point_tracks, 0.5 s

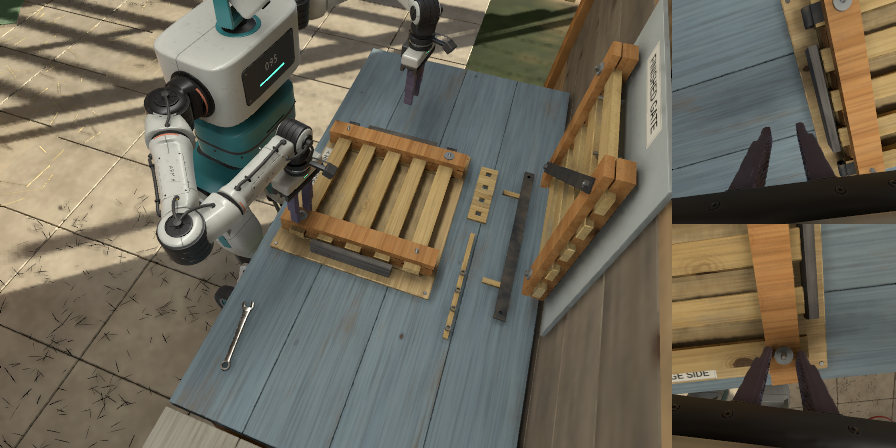R -86 -31 1180, 0 58 81, -59 65 -47, 36. L 221 -375 1374, 0 59 81, -49 70 -51, 36. Base. Camera 1023, 0 -58 -81
0: (297.6, 179.0, 1.083)
1: (307.4, 203.5, 1.193)
2: (293.5, 217.8, 1.167)
10: (416.6, 58.9, 1.276)
11: (406.8, 100.1, 1.359)
12: (414.6, 89.3, 1.388)
base: (0.000, 0.000, 0.000)

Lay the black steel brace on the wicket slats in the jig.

0: (292.2, 194.5, 1.017)
1: (303.0, 218.7, 1.128)
2: (289.0, 234.7, 1.101)
10: (416.6, 58.9, 1.276)
11: (406.7, 100.0, 1.359)
12: (414.6, 89.3, 1.388)
